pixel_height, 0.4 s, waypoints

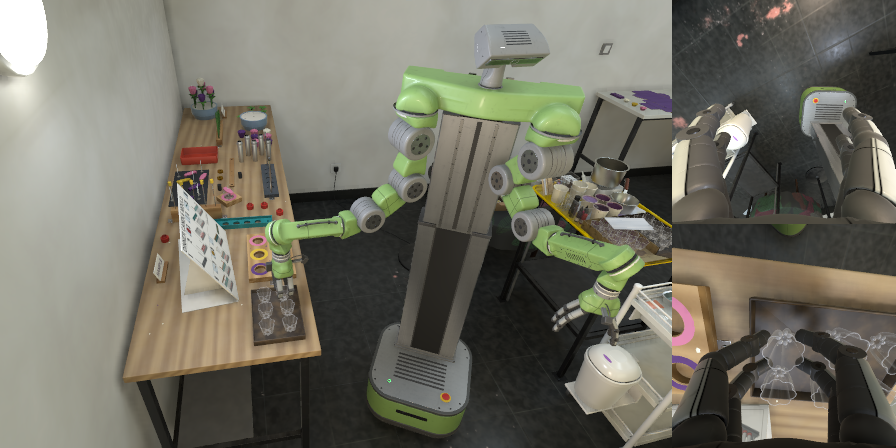R -147 1073 1085, 0 100 0, 33 0 -95, 26, tips 18 -22 146, 18 21 146, -18 21 146, -18 -22 147. L 737 934 815, 0 100 0, -95 0 31, 126, tips 18 74 147, 18 -74 147, -18 -74 147, -18 74 147. Base. Camera 1122, 2 58 81, 100 -4 0

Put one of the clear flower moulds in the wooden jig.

R282288055500500500496t500501500i500498500m500497499r500504499 L583329188500500500500 B500500500
